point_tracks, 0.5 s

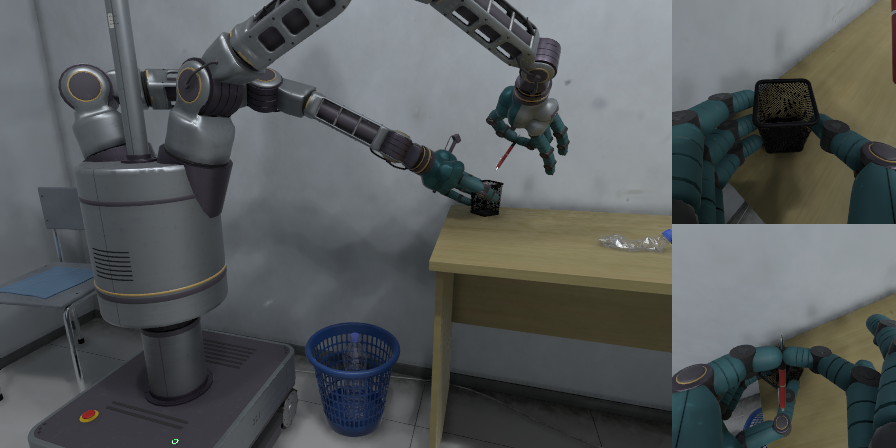R 546 -250 1270, 24 34 91, 77 50 -39, 0, tips 0 -17 208, 37 124 232, 0 11 210, -37 125 232. L 467 -100 1362, 84 36 41, 34 24 -91, 71, tips 0 52 232, 37 -49 235, 0 -48 234, -37 -46 235. Camera 1106, -3 -96 -27
0: (522.4, 117.4, 1.161)
1: (512.8, 138.8, 1.274)
2: (519.0, 141.6, 1.266)
3: (0.000, -0.017, 0.208)
4: (0.037, 0.124, 0.232)
5: (0.000, 0.011, 0.210)
6: (-0.037, 0.125, 0.232)
10: (452.2, 177.3, 1.313)
11: (488.5, 194.8, 1.320)
12: (470.1, 189.8, 1.403)
13: (0.000, 0.052, 0.232)
14: (0.037, -0.049, 0.235)
15: (0.000, -0.048, 0.234)
16: (-0.037, -0.046, 0.235)

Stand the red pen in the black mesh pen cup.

0: (522.5, 125.0, 1.177)
1: (506.5, 134.4, 1.297)
2: (512.7, 136.9, 1.295)
3: (0.000, -0.013, 0.205)
5: (0.000, 0.002, 0.206)
10: (452.2, 177.2, 1.312)
11: (487.0, 194.2, 1.327)
12: (471.6, 190.1, 1.396)
13: (0.000, 0.048, 0.232)
14: (0.037, -0.045, 0.234)
15: (0.000, -0.046, 0.234)
